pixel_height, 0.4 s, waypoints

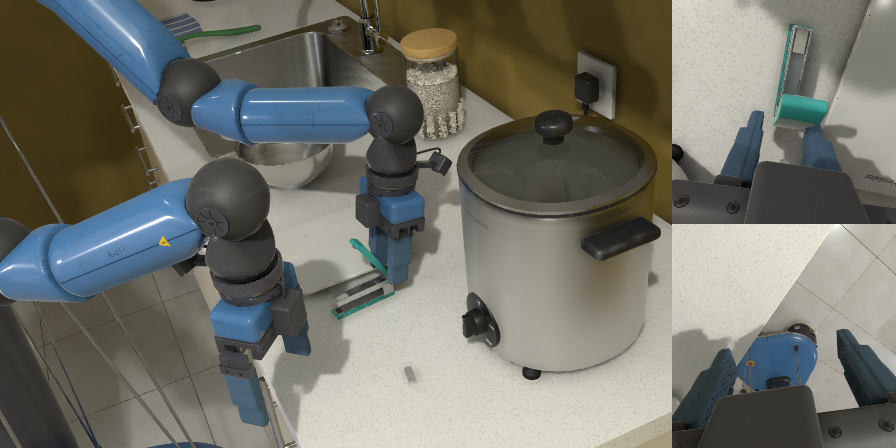R -156 596 624, 0 100 0, -39 0 -92, 94. L -31 681 907, -15 99 -8, -46 0 89, 38. Camera 726, -9 55 83, 99 15 0

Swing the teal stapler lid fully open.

R275376130 L381262054520500461500
